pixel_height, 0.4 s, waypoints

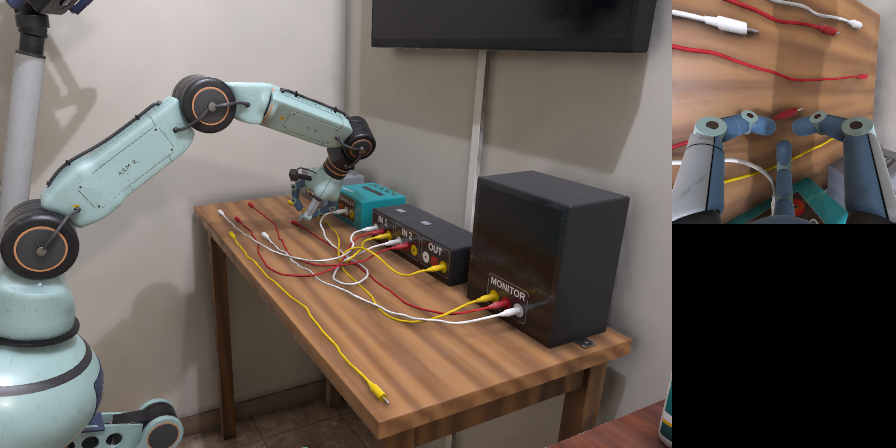R -77 404 1295, -49 81 31, 13 -29 95, 22, tips 0 -19 133, 16 10 132, -17 10 133. Base. Camera 436, 0 31 95, 100 -1 0

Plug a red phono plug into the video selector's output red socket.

R296219017501500500499i500499500m500500500 B500500500
